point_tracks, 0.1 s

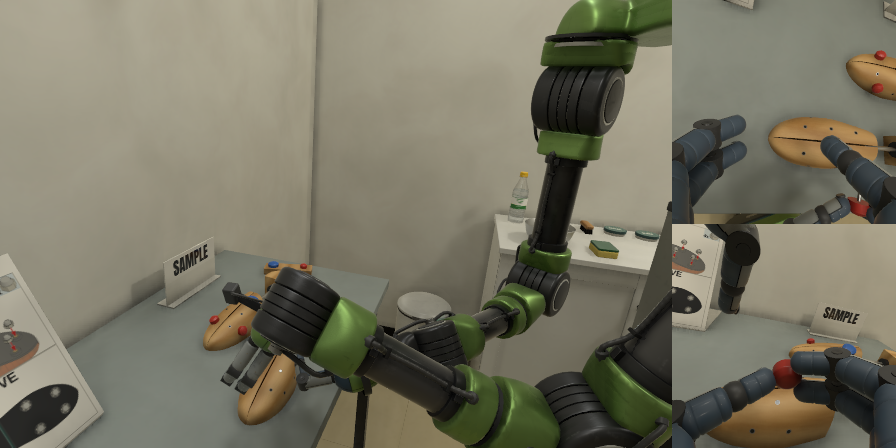R -66 208 712, -89 -13 43, 42 -56 71, 10, tips 0 -14 129, 12 13 130, -12 14 130. L -132 203 634, -49 65 58, 28 -51 81, 59, tips 0 38 146, 12 -38 147, -12 -37 146. Base. Camera 543, 5 -95 -32
0: (360.8, 365.0, 0.660)
1: (291.4, 352.6, 0.701)
2: (300.2, 338.9, 0.723)
3: (0.000, -0.014, 0.129)
4: (0.012, 0.013, 0.130)
5: (-0.012, 0.014, 0.130)
10: (280.6, 315.4, 0.564)
11: (258.8, 338.0, 0.666)
12: (235.5, 378.5, 0.602)
13: (0.000, 0.038, 0.146)
14: (0.012, -0.038, 0.147)
15: (-0.012, -0.037, 0.146)
base: (0.000, 0.000, 0.000)

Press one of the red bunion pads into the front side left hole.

0: (362.0, 371.2, 0.673)
1: (294.0, 351.9, 0.710)
2: (299.3, 341.7, 0.722)
3: (0.000, -0.007, 0.126)
4: (0.012, 0.007, 0.126)
5: (-0.012, 0.006, 0.125)
10: (258.9, 306.3, 0.630)
11: (251.2, 338.4, 0.727)
12: (227.5, 372.0, 0.661)
13: (0.000, 0.038, 0.145)
14: (0.012, -0.037, 0.147)
